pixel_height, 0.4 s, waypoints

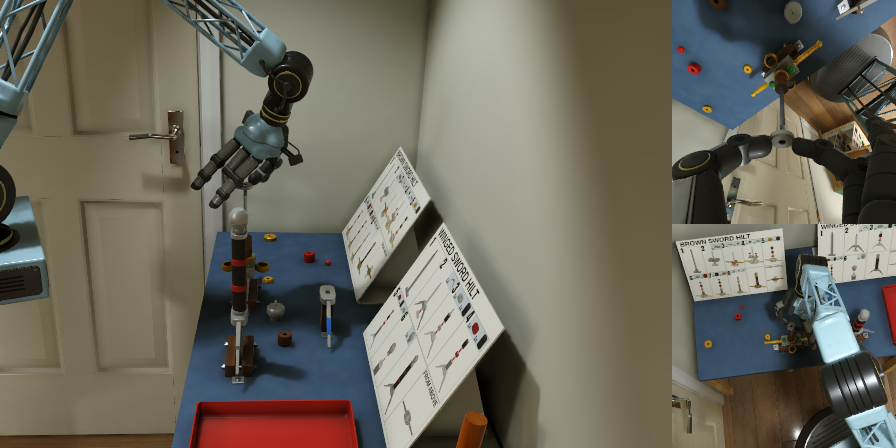R -180 507 1465, -37 90 23, -61 -5 -79, 23, tips 0 -26 158, 30 110 168, 0 20 161, -30 110 168. Camera 791, 2 37 93, 100 -4 0

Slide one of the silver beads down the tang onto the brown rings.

R243209225500500500485t500503499i500500500m500497499r500500500
